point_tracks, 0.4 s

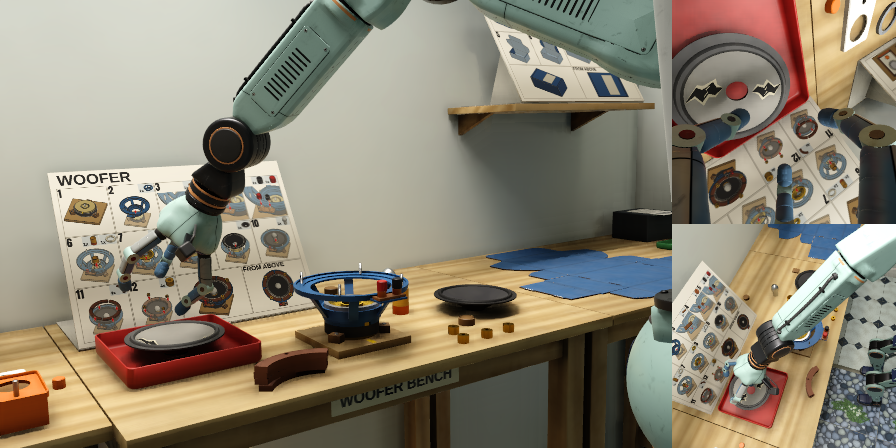R -262 91 1004, -51 80 32, -78 -59 21, 80, tips 0 -48 147, 42 24 147, -41 25 147. Base. Camera 321, -3 -99 -14
0: (193.1, 219.5, 0.966)
1: (181.8, 305.8, 0.993)
2: (131.9, 264.4, 1.014)
3: (0.000, -0.048, 0.147)
4: (0.042, 0.024, 0.147)
5: (-0.041, 0.025, 0.147)
base: (0.000, 0.000, 0.000)

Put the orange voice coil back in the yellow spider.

0: (193.0, 209.2, 0.962)
1: (178.9, 292.4, 0.992)
2: (139.6, 259.0, 1.014)
3: (0.000, -0.036, 0.147)
4: (0.032, 0.018, 0.147)
5: (-0.031, 0.018, 0.147)
